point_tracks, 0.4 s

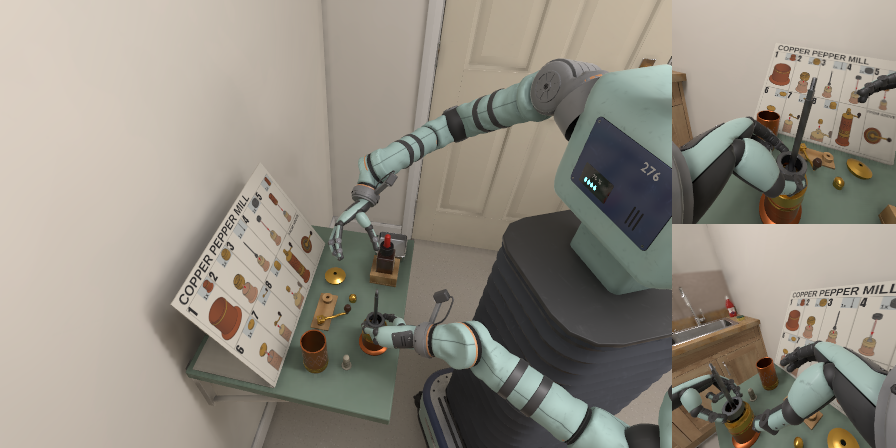R 47 58 868, 25 95 -16, -96 22 -18, 70, tips 12 -2 104, 20 80 106, 5 81 105. L 84 204 841, -28 -12 95, 93 -26 25, 22, tips 13 -15 104, 12 -61 105, 5 -38 53. Base. Camera 1686, -3 -71 -70
0: (342.7, 197.4, 0.887)
1: (376.1, 244.8, 0.876)
2: (337.0, 254.4, 0.860)
3: (0.012, -0.002, 0.104)
4: (0.020, 0.080, 0.106)
5: (0.005, 0.081, 0.105)
10: (399.8, 342.8, 0.726)
11: (383.8, 316.6, 0.846)
12: (365.7, 323.1, 0.835)
13: (0.013, -0.015, 0.104)
14: (0.012, -0.061, 0.105)
15: (0.005, -0.038, 0.053)
base: (0.000, 0.000, 0.000)

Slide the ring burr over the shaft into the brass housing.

0: (342.8, 197.4, 0.887)
1: (376.2, 244.7, 0.876)
2: (337.0, 254.4, 0.860)
10: (399.6, 344.3, 0.731)
11: (380.3, 319.5, 0.849)
12: (368.9, 323.6, 0.842)
13: (0.013, -0.032, 0.101)
14: (0.015, -0.046, 0.101)
15: (0.005, -0.038, 0.052)
